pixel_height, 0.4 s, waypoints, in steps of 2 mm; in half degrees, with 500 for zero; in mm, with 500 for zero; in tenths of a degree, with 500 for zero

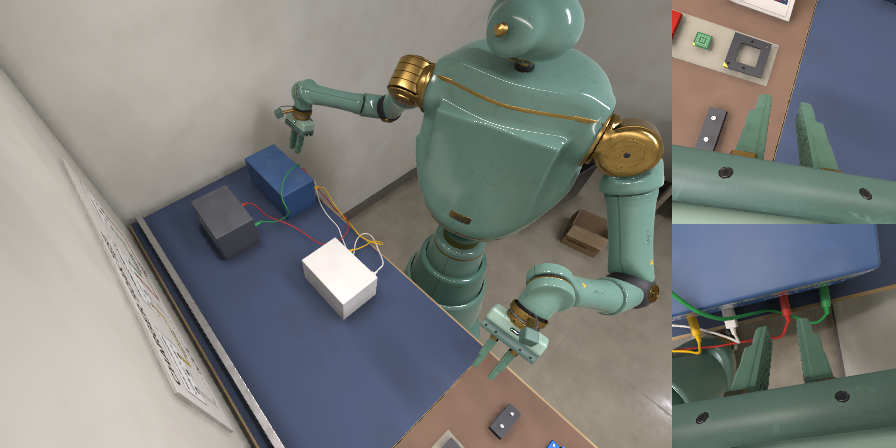R -180 836 1053, -26 94 -19, -62 -1 79, 24. L 281 763 236, -46 76 -45, -70 0 71, 24. Base. Camera 1778, -3 77 63, 100 3 0

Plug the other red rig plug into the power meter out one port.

R295135494500500498500 L485366507 B500500500
